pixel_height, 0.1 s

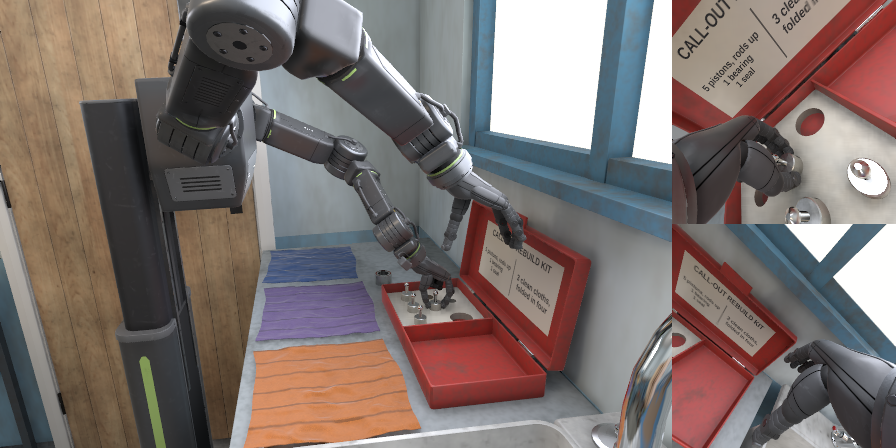R 206 229 641, 0 100 0, 100 0 10, 81, tips 13 -10 103, 18 89 104, 3 90 105, -11 90 102, -24 88 86. L 208 478 933, 0 100 0, -99 0 -10, 20, tips 13 -22 104, 20 -53 105, 6 -55 106, -9 -36 47, -19 -35 43. Base. Camera 514, -1 28 96, 100 5 0

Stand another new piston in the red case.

R478241284500500500500 L435302035500500500485t500493498i499504499m500503499r500500500l500500500
